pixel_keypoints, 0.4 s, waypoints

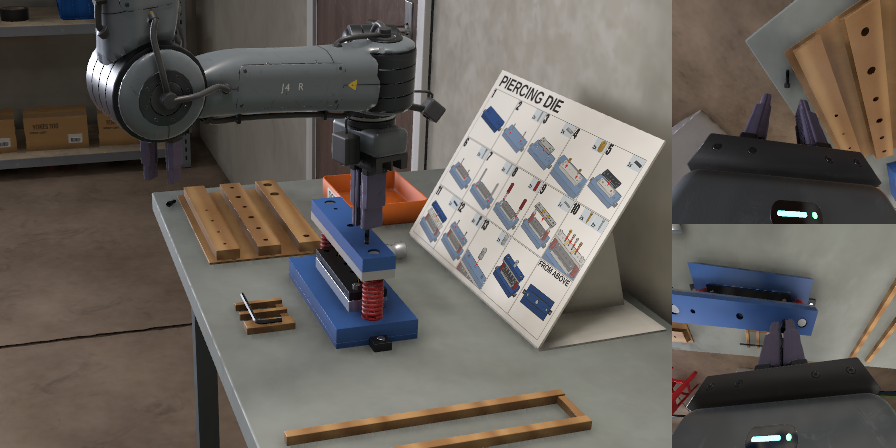R 40 -10 1295, -1 93 36, 57 30 -77, 8. L -297 -86 1744, -2 94 35, 91 16 -38, 36. Base. Camera 605, 1 -94 -35

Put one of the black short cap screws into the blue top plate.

R532355501526488499534494503 L324322500 B500500500
